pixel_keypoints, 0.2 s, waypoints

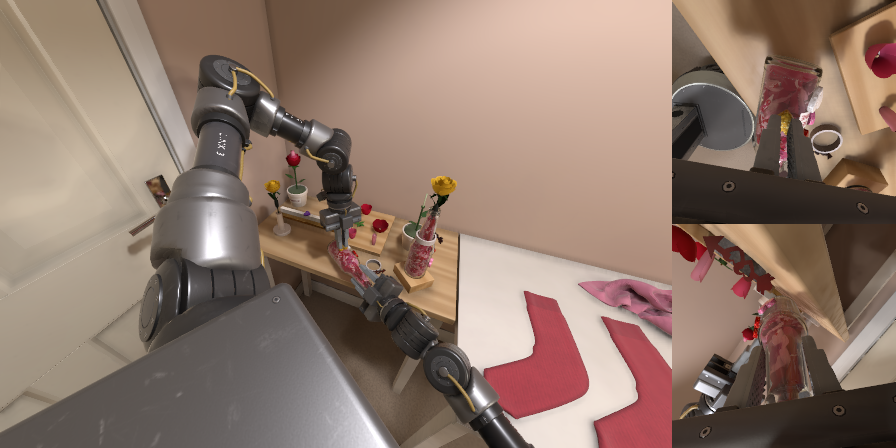R 67 146 636, -47 -42 78, -51 85 15, 36. L 19 59 686, 7 85 52, 90 -28 34, 9. Base. Head 54 39. Camera 567, 0 -78 -63

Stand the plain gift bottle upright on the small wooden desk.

R550620500527566500518586499 L503474493515520505495531485 B500500500
